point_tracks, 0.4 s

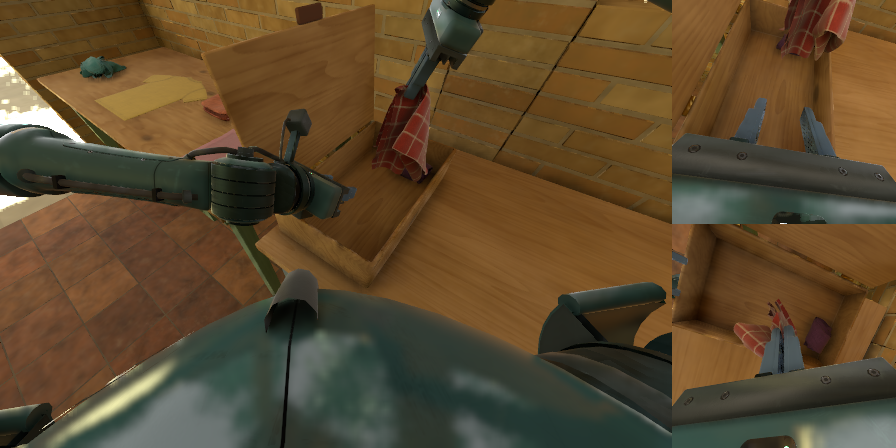R 140 -250 416, -27 42 87, 6 -89 45, 3. L 4 -70 417, 49 -16 86, 80 48 -37, 44. Base. Head -8 52. Camera 492, 0 -61 -79
0: (459.1, 6.9, 0.312)
1: (411.2, 92.0, 0.410)
2: (410.1, 84.3, 0.421)
10: (296.1, 187.1, 0.314)
11: (351.5, 192.9, 0.405)
12: (323.8, 178.5, 0.428)
base: (0.000, 0.000, 0.000)
head: (-0.140, 0.908)

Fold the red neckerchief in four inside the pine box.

0: (459.3, 6.7, 0.311)
1: (411.2, 91.4, 0.411)
2: (410.2, 84.7, 0.420)
